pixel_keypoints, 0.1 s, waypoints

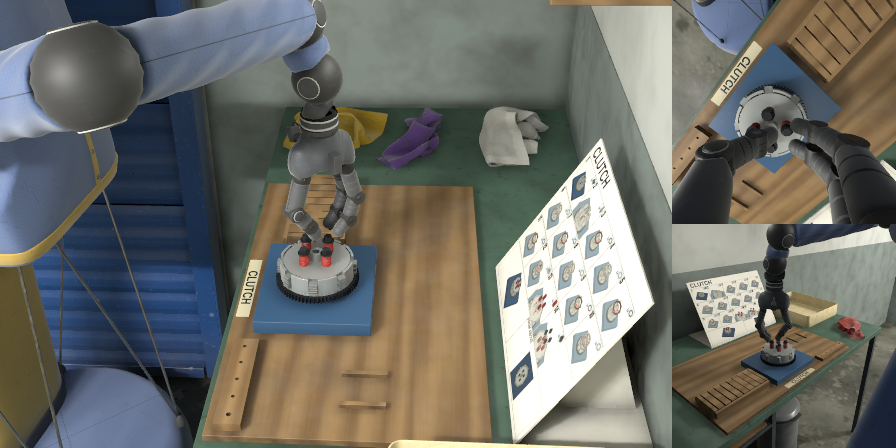R -19 2 1557, 4 83 56, 83 -33 44, 14, tips 0 -19 177, 15 18 178, -15 17 178. Base. Camera 1805, -3 -83 -56

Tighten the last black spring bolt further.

R485404498482505497494492499t500501500i500500500m500500500 B500500500
